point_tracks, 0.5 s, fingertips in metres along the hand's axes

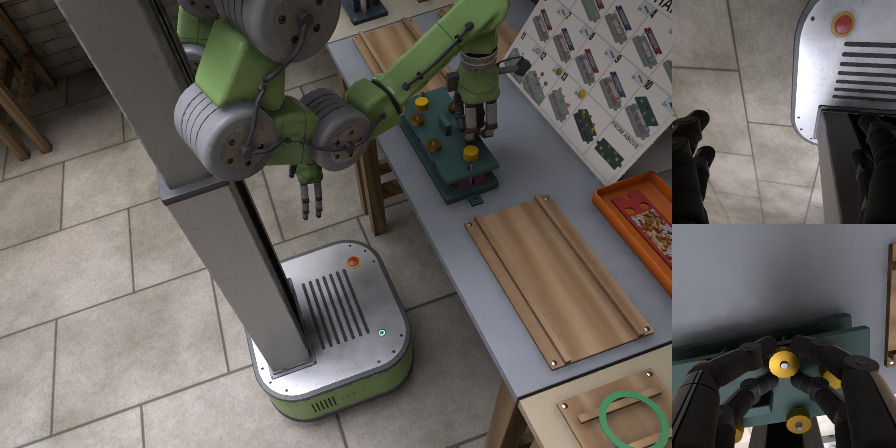R 262 -183 1000, 15 61 78, 12 77 -62, 11, tips 18 -13 146, 18 14 146, -18 13 146, -18 -13 147. L -86 -85 1454, -12 57 81, 30 80 -52, 126, tips 18 74 147, 18 -74 147, -18 -74 147, -18 74 147. Base. Camera 1601, -15 -60 -78
0: (476.0, 75.3, 0.907)
1: (470.0, 122.0, 1.010)
2: (474.5, 132.6, 0.991)
3 thumb: (0.018, -0.013, 0.146)
4 index: (0.018, 0.014, 0.146)
5 middle: (-0.018, 0.013, 0.146)
6 ring: (-0.018, -0.013, 0.147)
10: (307.3, 163.8, 1.356)
11: (311.1, 213.2, 1.416)
12: (297.1, 172.5, 1.491)
13 thumb: (0.018, 0.074, 0.147)
14 index: (0.018, -0.074, 0.147)
15 middle: (-0.018, -0.074, 0.147)
16 ring: (-0.018, 0.074, 0.147)
base: (0.000, 0.000, 0.000)

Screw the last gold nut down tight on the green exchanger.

0: (475.5, 77.1, 0.910)
1: (470.1, 125.4, 1.009)
2: (474.1, 132.1, 0.997)
3 thumb: (0.018, -0.006, 0.146)
4 index: (0.018, 0.005, 0.147)
5 middle: (-0.018, 0.004, 0.147)
6 ring: (-0.018, -0.005, 0.147)
10: (307.4, 163.8, 1.356)
11: (311.1, 213.2, 1.416)
12: (297.1, 172.5, 1.491)
